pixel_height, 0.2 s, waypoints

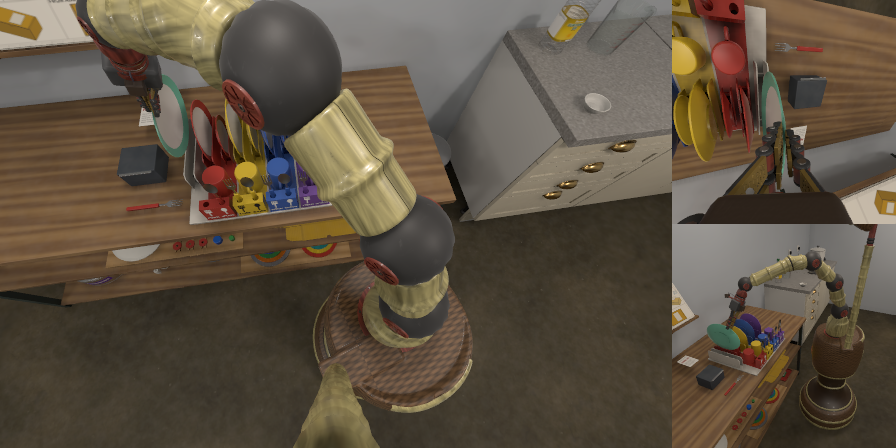R -466 527 557, -37 89 26, -92 -31 -26, 3. Base. Camera 837, 0 92 40, 100 0 0

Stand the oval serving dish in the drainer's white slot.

R156109291501500500497 B500500500
